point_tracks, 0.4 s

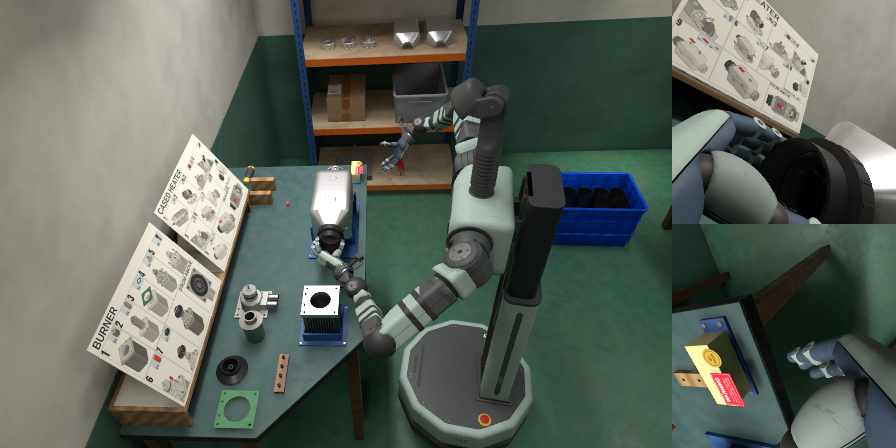R 189 -282 2040, -92 33 -20, 11 72 69, 81, tips 13 -19 99, 17 95 102, 3 99 100, -11 99 97. L -22 56 1629, 6 -69 72, 99 10 1, 69, tips 12 3 104, 17 -78 105, 2 -80 105, -11 -76 102. Base. Camera 2060, -7 -73 -68
0: (406.4, 146.4, 2.064)
1: (380.0, 145.0, 2.006)
2: (381.0, 164.6, 2.075)
3: (0.013, -0.019, 0.099)
4: (0.017, 0.095, 0.102)
5: (0.003, 0.099, 0.100)
6: (-0.011, 0.099, 0.097)
10: (325.7, 267.6, 1.543)
11: (341.8, 241.4, 1.629)
12: (315.1, 238.7, 1.628)
13: (0.012, 0.003, 0.104)
14: (0.017, -0.078, 0.105)
15: (0.002, -0.080, 0.105)
16: (-0.011, -0.076, 0.102)
base: (0.000, 0.000, 0.000)

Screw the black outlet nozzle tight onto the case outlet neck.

0: (406.5, 146.4, 2.064)
1: (380.1, 145.0, 2.006)
2: (381.1, 164.6, 2.075)
3: (0.013, -0.019, 0.098)
4: (0.017, 0.097, 0.099)
5: (0.004, 0.099, 0.100)
10: (325.7, 267.7, 1.541)
11: (342.3, 241.6, 1.628)
12: (314.7, 238.7, 1.627)
13: (0.012, 0.004, 0.104)
14: (0.017, -0.080, 0.105)
15: (0.002, -0.081, 0.105)
16: (-0.011, -0.078, 0.102)
